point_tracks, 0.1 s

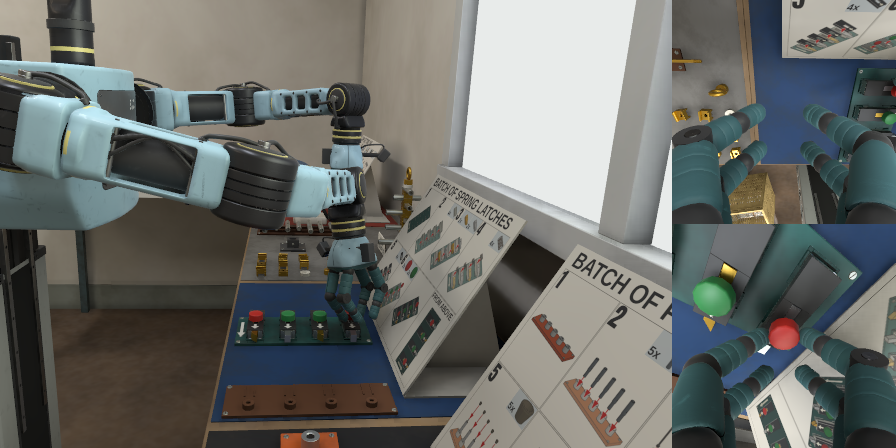R 39 155 932, 12 99 5, 77 -12 62, 21, tips 18 -18 131, 19 19 132, -19 17 131, -19 -17 131. L 16 -34 1116, -4 97 23, 10 23 -97, 30, tips 19 23 131, 19 -23 131, -19 -23 131, -19 23 131. Base. Camera 419, 4 -97 -24
0: (349.5, 243.8, 0.926)
1: (348.3, 314.4, 0.919)
2: (366.0, 309.1, 0.945)
3: (0.018, -0.018, 0.131)
4: (0.019, 0.019, 0.132)
5: (-0.019, 0.017, 0.131)
6: (-0.019, -0.017, 0.131)
10: (345.2, 149.4, 1.089)
11: (344.1, 209.3, 1.092)
12: (341.3, 204.5, 1.140)
13: (0.019, 0.023, 0.131)
14: (0.019, -0.023, 0.131)
15: (-0.019, -0.023, 0.131)
16: (-0.019, 0.023, 0.131)
base: (0.000, 0.000, 0.000)

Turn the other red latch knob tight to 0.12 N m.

0: (351.4, 243.9, 0.928)
1: (344.8, 313.7, 0.923)
2: (364.2, 311.5, 0.936)
3: (0.018, -0.014, 0.130)
4: (0.019, 0.013, 0.129)
5: (-0.019, 0.013, 0.130)
6: (-0.019, -0.013, 0.130)
10: (345.2, 149.4, 1.089)
11: (344.1, 209.3, 1.093)
12: (341.3, 204.5, 1.141)
13: (0.019, 0.024, 0.131)
15: (-0.019, -0.024, 0.131)
